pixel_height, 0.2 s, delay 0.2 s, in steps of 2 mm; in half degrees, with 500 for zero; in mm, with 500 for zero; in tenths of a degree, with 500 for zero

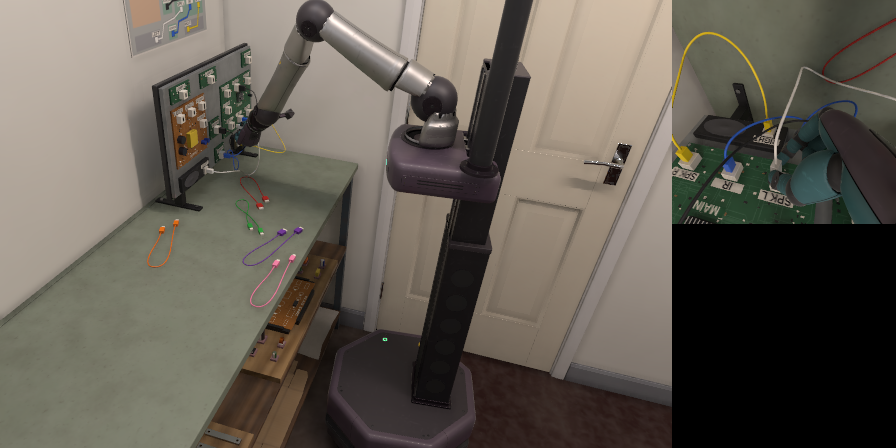R -277 648 1609, -57 5 82, 0 100 -5, 1, tips 16 36 124, 16 59 125, 7 45 63, -10 43 56, -22 42 51. Base. Camera 1667, 4 53 85, 100 -7 0

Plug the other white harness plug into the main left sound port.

R241127509504498493499t501513495i502488496r500500500l500500500 B500500500
